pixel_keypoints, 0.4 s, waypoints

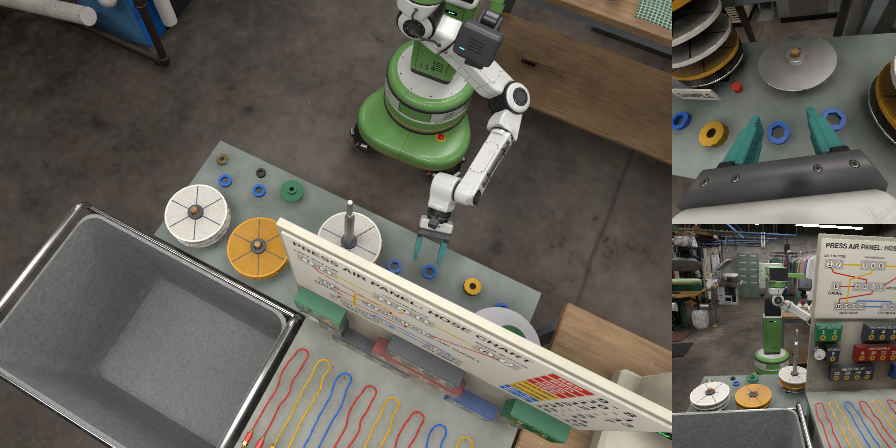R 279 102 1525, -19 94 29, -97 -22 10, 62. Base. Camera 1548, -1 -37 -93

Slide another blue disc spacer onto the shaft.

R602504512608563512582556511 B500500500
